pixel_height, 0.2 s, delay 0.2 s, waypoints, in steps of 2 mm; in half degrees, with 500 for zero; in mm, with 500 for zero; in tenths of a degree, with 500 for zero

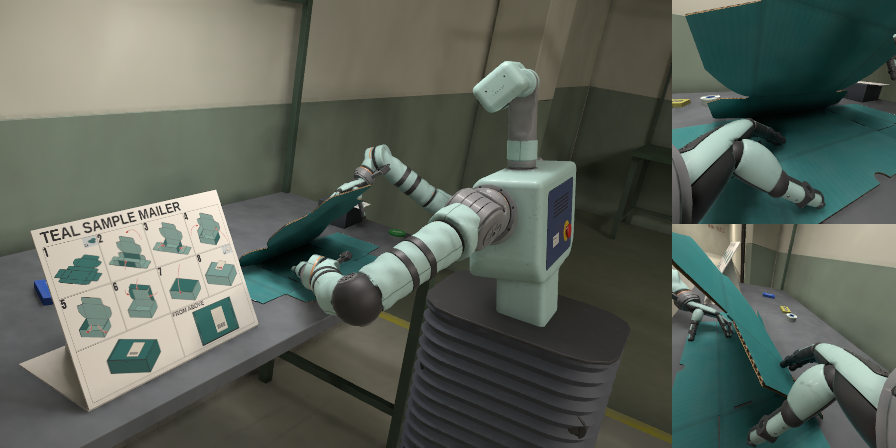R 106 549 1723, 10 87 -49, -98 1 -18, 81, tips 13 -10 103, 20 81 106, 4 89 105. L 39 650 1457, 38 66 64, 80 10 -59, 78, tips 21 5 105, 17 -83 106, 7 -88 104. Base. Camera 1441, 4 32 95, 99 -14 0

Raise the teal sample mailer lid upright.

R343206454484522500500t501500500i497500500m500500500 L315283393498500499500t492501500i500499500m497503501 B500500500
